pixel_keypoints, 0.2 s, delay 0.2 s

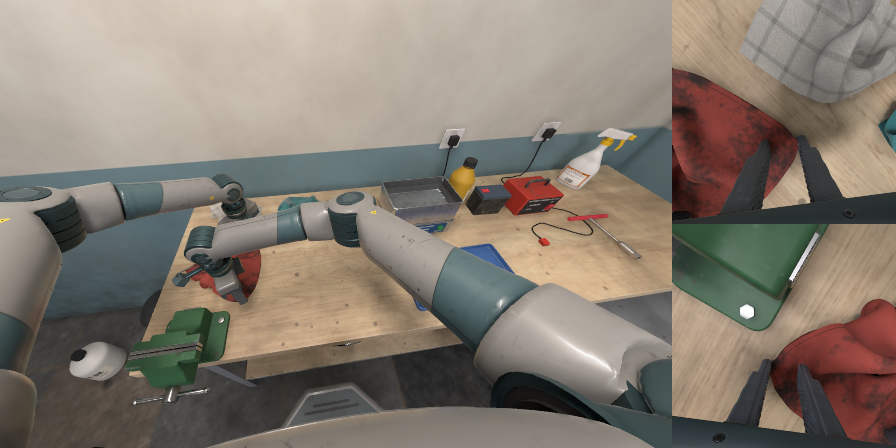R -296 219 698, -1 66 75, -51 -65 57, 35. L -312 74 828, 0 67 74, 43 -67 60, 36. Base. Head -8 48. Camera 1582, 0 -67 -75

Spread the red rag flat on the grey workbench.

R391575505407612508403595500 L405498502419523498411536506
